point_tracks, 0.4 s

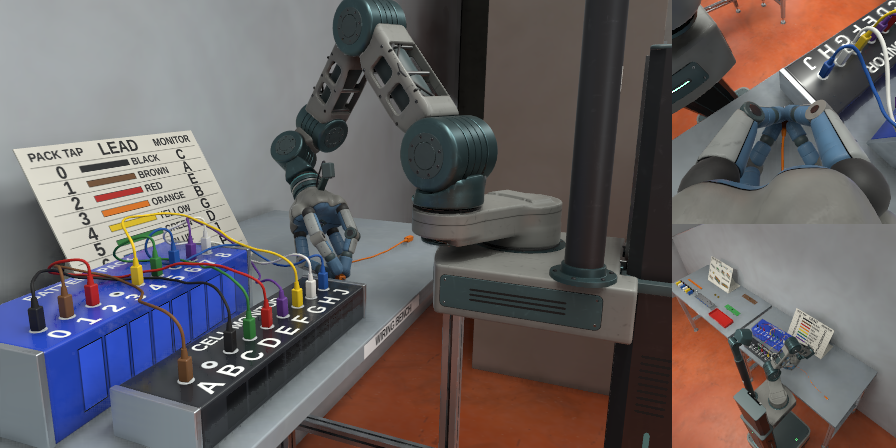R 5 73 1005, 33 79 -52, -83 50 24, 5, tips 0 -7 156, 10 0 157, 0 17 154, -17 0 155. Base. Camera 360, -1 -97 -23
0: (315.6, 210.9, 1.068)
1: (343.9, 262.9, 1.002)
2: (331.5, 270.1, 1.008)
3: (0.000, -0.007, 0.156)
4: (0.010, 0.000, 0.157)
5: (0.000, 0.017, 0.154)
6: (-0.017, 0.000, 0.155)
base: (0.000, 0.000, 0.000)

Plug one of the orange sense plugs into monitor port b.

0: (308.8, 165.6, 1.082)
1: (330.3, 224.0, 1.039)
2: (319.7, 227.7, 1.043)
3: (0.000, 0.014, 0.142)
4: (-0.023, 0.000, 0.133)
5: (0.000, -0.009, 0.138)
6: (0.010, 0.000, 0.137)
